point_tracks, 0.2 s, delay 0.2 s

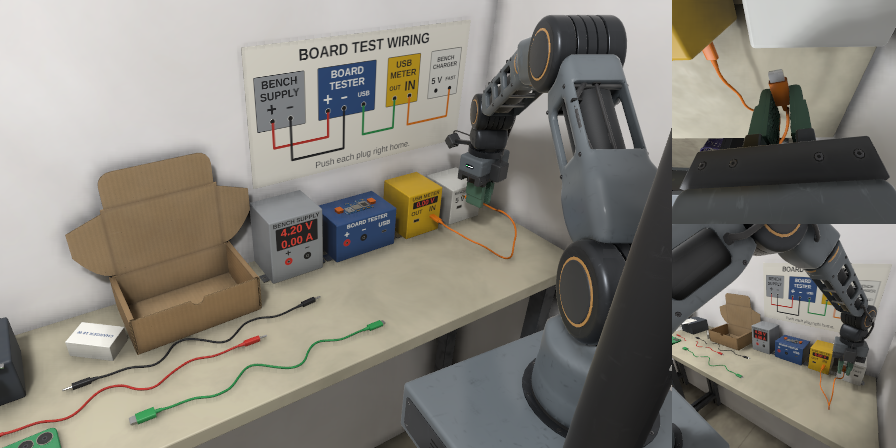R 301 -56 1132, -1 86 51, 76 -33 56, 15. Base. Camera 623, 0 -86 -51
0: (486.0, 143.6, 1.070)
1: (472.3, 199.2, 1.122)
2: (482.4, 194.2, 1.142)
base: (0.000, 0.000, 0.000)

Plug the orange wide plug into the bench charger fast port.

0: (498.3, 155.2, 1.108)
1: (486.1, 207.0, 1.166)
2: (492.9, 204.8, 1.175)
